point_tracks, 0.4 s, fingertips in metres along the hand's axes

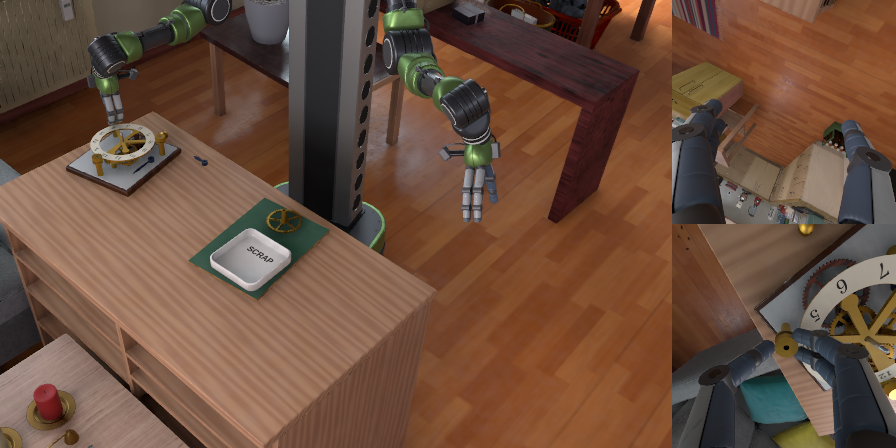R -612 -297 2066, -5 74 67, 50 60 -62, 20, tips 0 -19 145, 12 18 146, -12 19 147. L 309 -39 1585, 11 96 25, 47 -28 84, 126, tips 0 75 145, 12 -74 147, -12 -74 147. Base. Camera 2073, 4 -74 -67
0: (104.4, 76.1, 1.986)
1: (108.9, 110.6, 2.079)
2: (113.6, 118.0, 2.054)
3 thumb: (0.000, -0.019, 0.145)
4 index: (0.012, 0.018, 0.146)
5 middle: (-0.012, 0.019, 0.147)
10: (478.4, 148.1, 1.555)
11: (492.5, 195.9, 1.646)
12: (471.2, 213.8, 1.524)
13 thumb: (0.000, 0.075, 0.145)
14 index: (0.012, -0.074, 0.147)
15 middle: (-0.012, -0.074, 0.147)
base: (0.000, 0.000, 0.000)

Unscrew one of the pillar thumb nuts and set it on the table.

0: (103.7, 76.2, 1.985)
1: (107.3, 114.1, 2.066)
2: (114.6, 114.8, 2.065)
3 thumb: (0.000, -0.004, 0.138)
4 index: (0.012, 0.003, 0.142)
5 middle: (-0.012, 0.004, 0.142)
10: (478.6, 147.8, 1.555)
11: (492.6, 195.6, 1.646)
12: (471.3, 213.5, 1.524)
